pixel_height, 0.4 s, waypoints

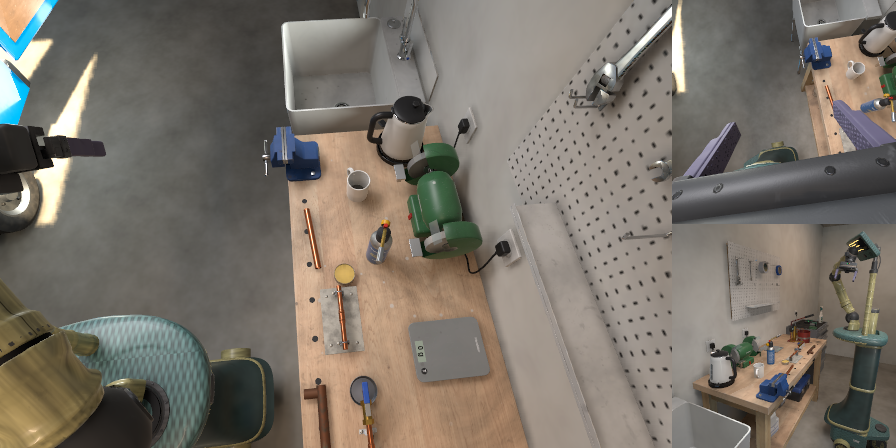R -382 411 287, 3 82 57, 98 -12 13, 110. Camera 1293, 2 91 41, 100 -2 0

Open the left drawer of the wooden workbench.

R099190776503497497500
